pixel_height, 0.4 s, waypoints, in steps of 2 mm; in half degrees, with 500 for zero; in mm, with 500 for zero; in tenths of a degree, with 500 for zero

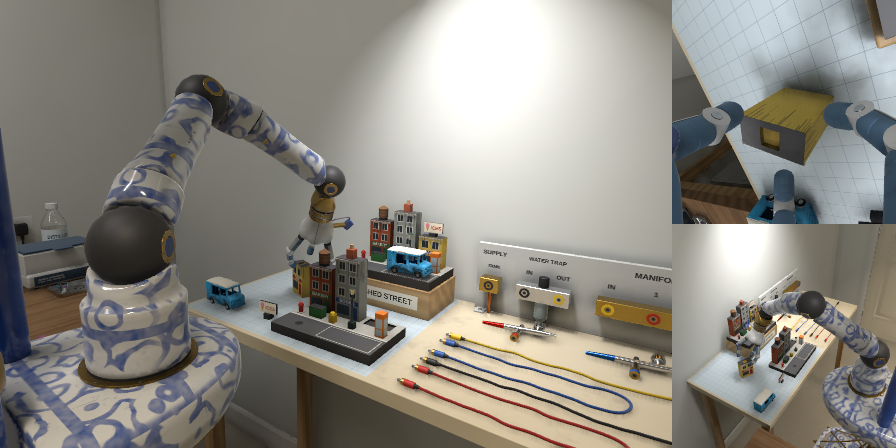R -70 310 1072, -22 88 42, -7 41 -91, 67, tips 0 -42 146, 36 21 146, -36 21 146. Base. Camera 1206, 0 19 98, 100 -1 0

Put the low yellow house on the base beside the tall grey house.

R305269434500500500499t500500500i500500500m501500500 B500500500
